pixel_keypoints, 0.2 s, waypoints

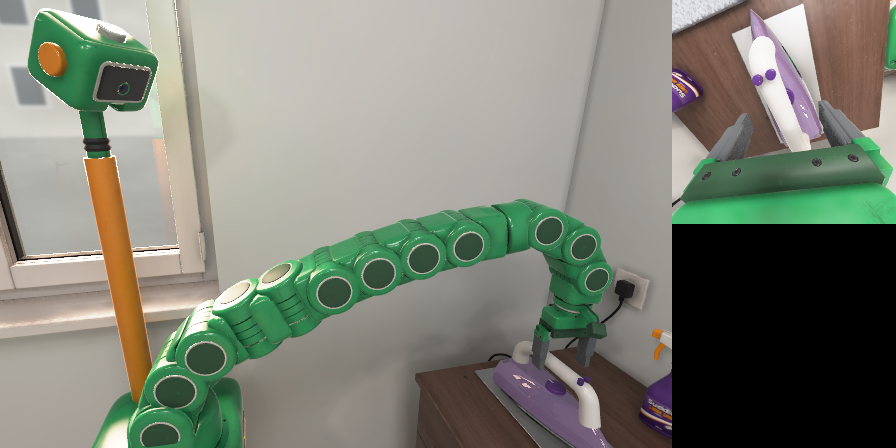R 490 297 788, 0 96 29, -100 3 -9, 92. Camera 674, 0 -96 -29

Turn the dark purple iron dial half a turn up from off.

R731615484748683487700693486
